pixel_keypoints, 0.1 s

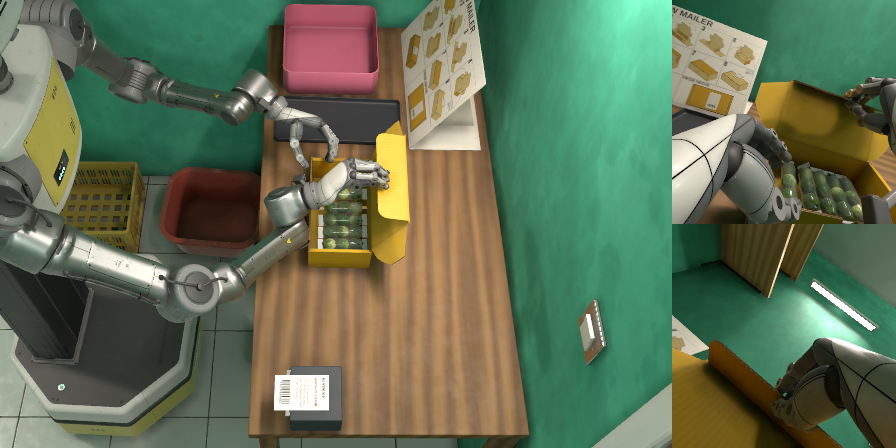R 104 -104 1717, 95 9 30, 29 -64 -71, 0, tips 18 44 133, 25 59 136, 6 57 134, -12 54 131. L -46 -157 1858, 24 96 12, -95 26 -18, 45, tips 14 -20 134, 25 -82 135, 7 -81 135, -11 -82 131. Base. Camera 2418, 4 -52 -85

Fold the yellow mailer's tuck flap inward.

R492417496539435499544423496t504520491i496484493m500497498r500498499 L468333503468409503493400503t500500500r497498501 B500500500
